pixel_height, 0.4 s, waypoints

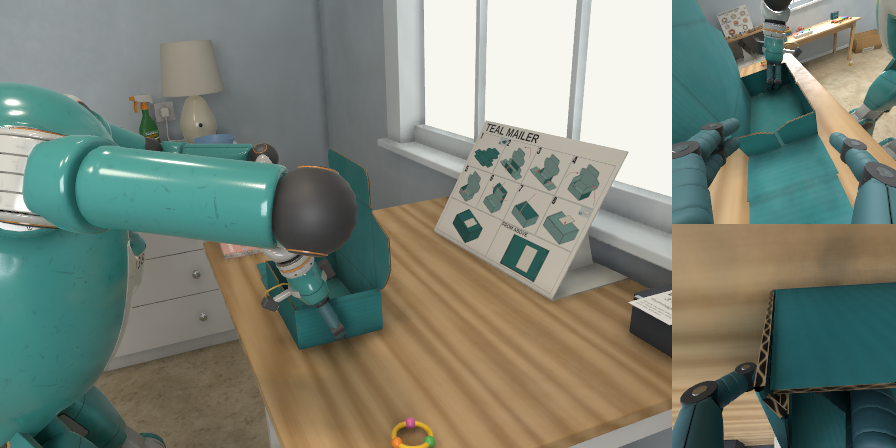R -33 508 843, 36 92 14, -33 -1 94, 9, tips 0 -13 127, 12 13 130, -12 13 129. L -141 411 1113, 23 46 -86, -95 29 -10, 99, tips 0 59 146, 12 -56 147, -12 -57 147. Base. Camera 524, -2 34 94, 100 7 0

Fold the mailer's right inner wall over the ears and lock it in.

R336331014500500500492t500511496i500487491m500485490 L282223132518530475473t500490500i500519492m500518493 B500500500
